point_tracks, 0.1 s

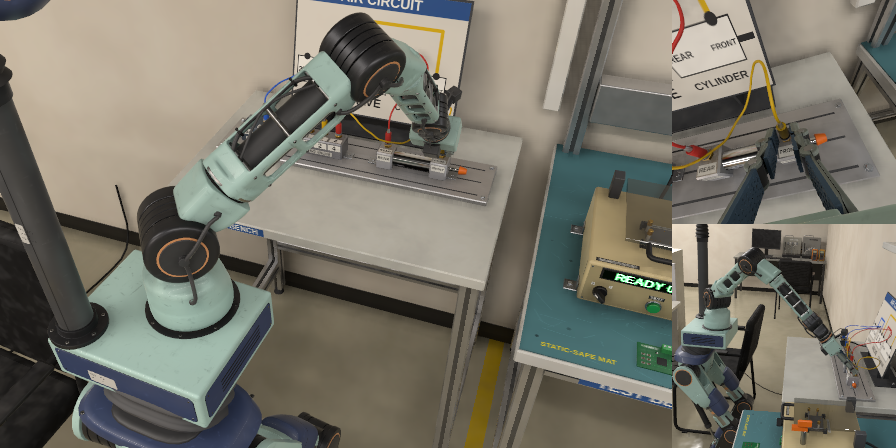R 240 -172 1461, 24 12 96, 94 21 -26, 20. Camera 911, -1 -76 -65
0: (436.1, 134.1, 1.345)
1: (432.1, 145.9, 1.466)
2: (449.3, 149.0, 1.456)

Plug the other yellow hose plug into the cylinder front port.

0: (436.1, 134.4, 1.345)
1: (430.5, 145.8, 1.467)
2: (450.8, 149.5, 1.455)
